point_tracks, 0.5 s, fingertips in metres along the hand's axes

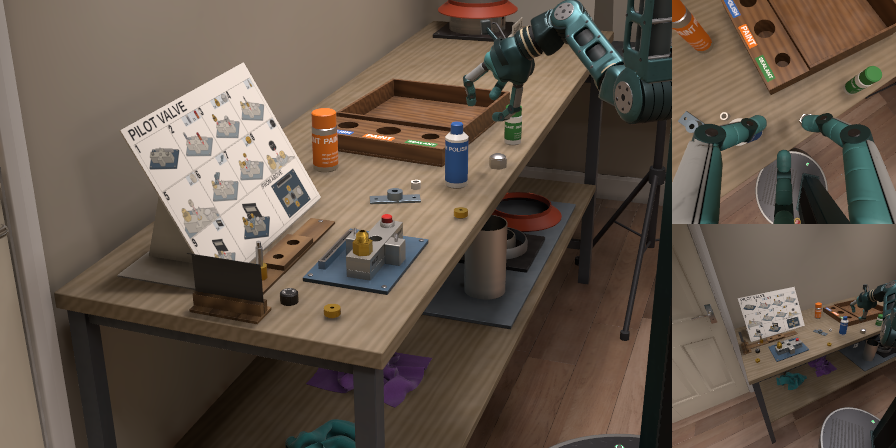R 301 -240 2071, -26 60 76, 97 15 21, 49, tips 0 -33 153, 28 16 153, -28 16 152. Base. Camera 1636, -3 -91 -40
0: (511.0, 57.8, 1.980)
1: (471.3, 98.5, 2.063)
2: (503.8, 104.6, 2.078)
3 thumb: (0.000, -0.033, 0.153)
4 index: (0.028, 0.016, 0.153)
5 middle: (-0.028, 0.016, 0.152)
base: (0.000, 0.000, 0.000)

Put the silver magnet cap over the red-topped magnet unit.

0: (514.4, 92.8, 2.055)
1: (479.0, 129.6, 2.146)
2: (511.2, 135.5, 2.154)
4 index: (0.028, 0.016, 0.152)
